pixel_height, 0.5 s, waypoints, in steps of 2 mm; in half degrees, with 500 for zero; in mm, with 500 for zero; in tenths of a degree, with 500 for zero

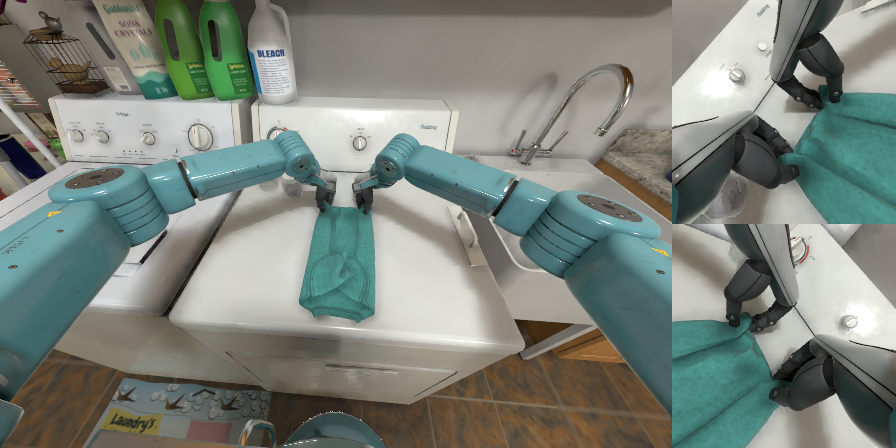R 78 424 476, 2 100 -7, -30 7 95, 7, tips 14 34 124, 21 57 126, 4 55 126. L -31 425 486, -3 100 -6, -44 -6 -90, 10, tips 15 -33 124, 21 -58 126, 4 -58 125. Base. Camera 1356, 0 72 70, 100 0 0

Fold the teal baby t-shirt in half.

R363208464500500500493t502516496i499486496m500490497 L324206464499500500490t500493500i500509500m500510500 B500500500
